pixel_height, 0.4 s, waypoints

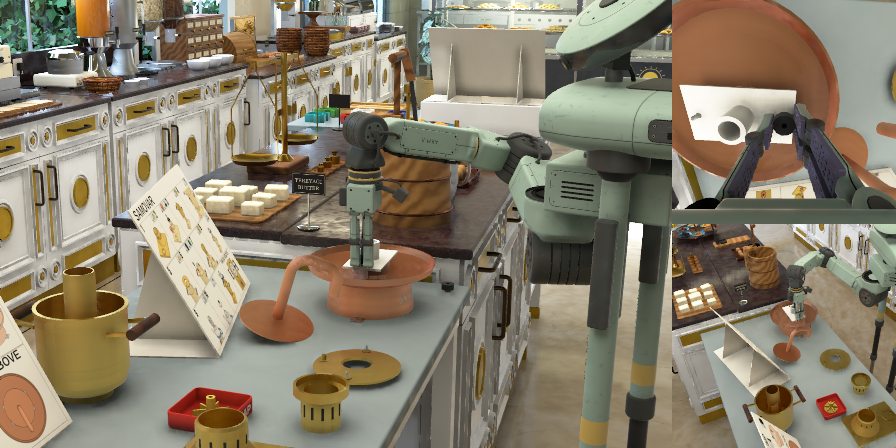R 57 546 1882, 0 100 0, -25 0 -97, 25. Base. Camera 668, 0 25 97, 100 0 0

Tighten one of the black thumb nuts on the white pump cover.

R363254122501606500475 B500500500
